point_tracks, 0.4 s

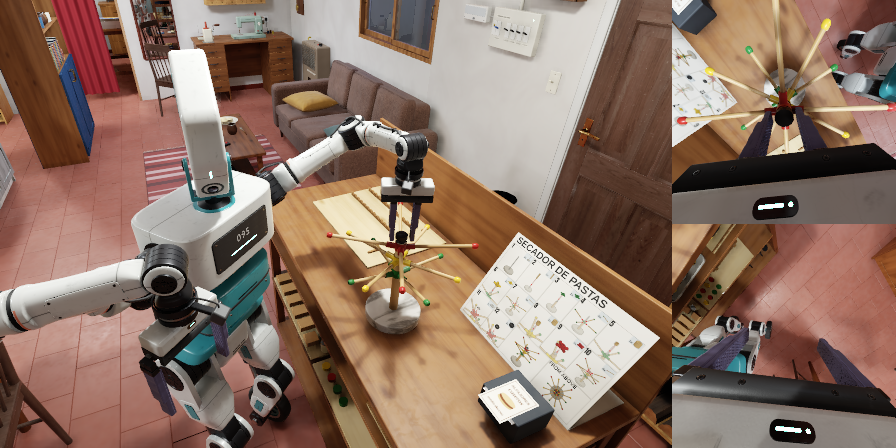R -256 282 756, -1 83 56, -47 49 -73, 128. L 179 31 1112, 0 82 57, -100 -2 4, 43. Base. Camera 949, 1 -83 -56
0: (183.5, 331.4, 0.689)
1: (223.3, 346.9, 0.811)
2: (165.4, 408.4, 0.702)
10: (405.1, 196.5, 1.044)
11: (389.2, 234.2, 1.113)
12: (412.5, 234.7, 1.111)
base: (0.000, 0.000, 0.000)

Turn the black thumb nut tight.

0: (183.5, 331.1, 0.689)
1: (223.3, 346.7, 0.810)
2: (165.5, 408.1, 0.702)
10: (405.2, 196.4, 1.044)
11: (394.3, 239.6, 1.092)
12: (407.2, 229.4, 1.131)
